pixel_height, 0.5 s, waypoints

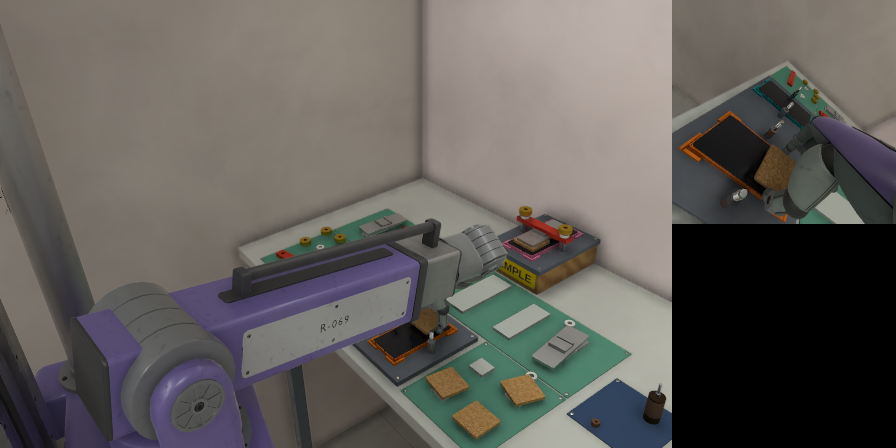R 122 730 892, 0 100 0, -55 0 83, 28, tips 15 12 122, 15 77 123, 7 33 76, -8 29 68, -17 31 61. Base. Camera 766, -3 50 87, 100 7 0

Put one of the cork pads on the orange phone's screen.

R425318032500500500502t500499500i500502500m500500500r500500500l501500500
